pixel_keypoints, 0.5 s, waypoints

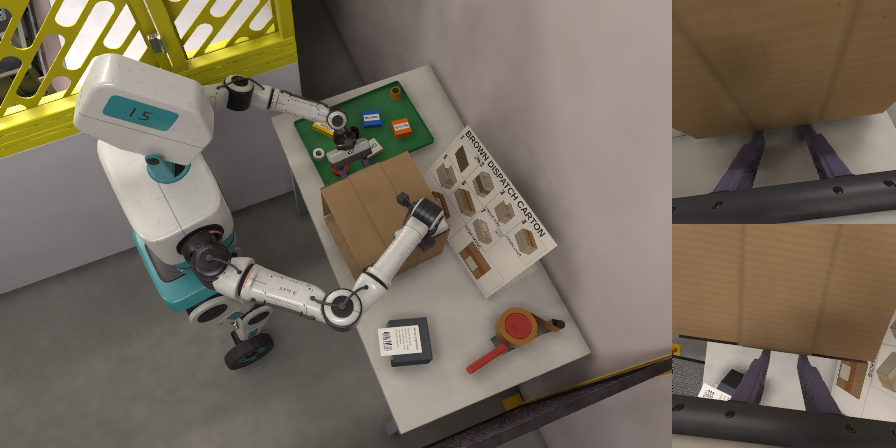R 216 75 1569, 1 38 92, 90 -41 16, 42. L 86 -96 1811, 32 86 40, -90 41 -16, 60. Base. Camera 1664, -1 -38 -92

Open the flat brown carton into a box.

R603576489586603489605588489 L519411485515462503537447503 B500500500
